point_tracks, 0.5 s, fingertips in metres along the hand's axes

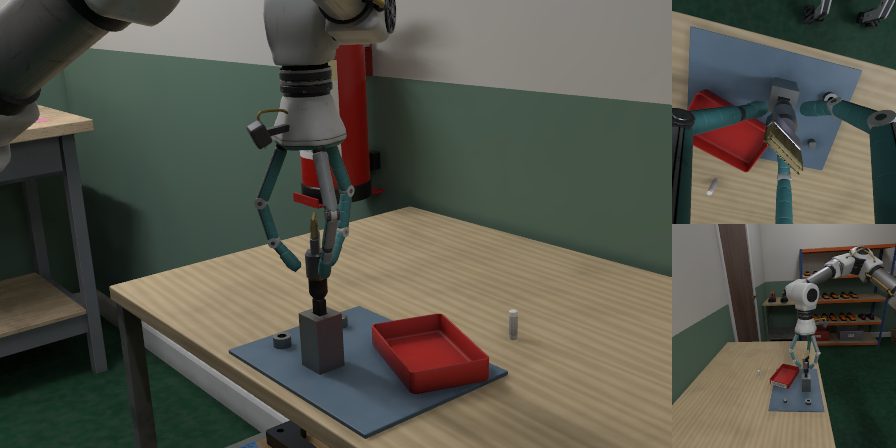R -23 46 1030, 5 96 28, -35 -25 90, 38, tips 0 -26 199, 22 13 199, -21 13 199. Base. Camera 476, -5 -96 -28
0: (309.9, 163.6, 0.996)
1: (323.8, 268.2, 1.004)
2: (308.0, 254.1, 1.056)
3 thumb: (0.000, -0.026, 0.199)
4 index: (0.022, 0.013, 0.199)
5 middle: (-0.021, 0.013, 0.199)
base: (0.000, 0.000, 0.000)

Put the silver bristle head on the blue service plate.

0: (310.0, 163.7, 0.995)
1: (322.0, 266.7, 1.009)
2: (309.7, 255.8, 1.050)
3 thumb: (0.000, -0.018, 0.199)
4 index: (0.017, 0.009, 0.199)
5 middle: (-0.016, 0.009, 0.199)
